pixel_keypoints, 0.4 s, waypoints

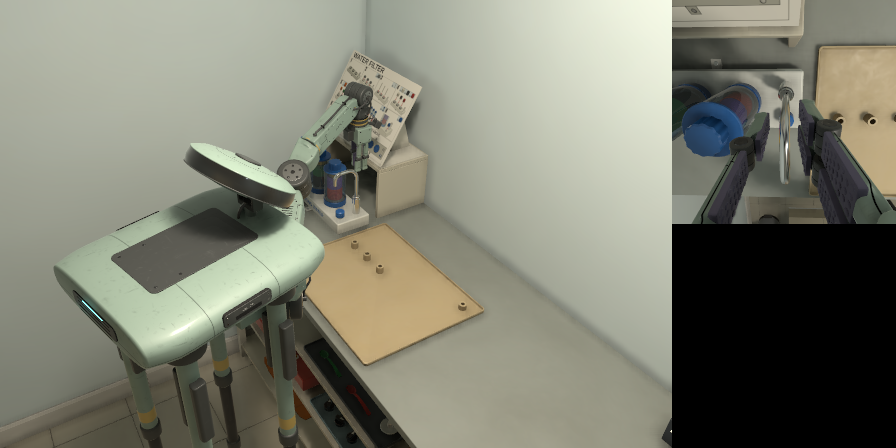R 73 -204 2045, 1 80 60, 50 52 -69, 27. Base. Camera 1243, 0 -82 -57

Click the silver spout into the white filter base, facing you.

R508355479502392490515411478 B500500500
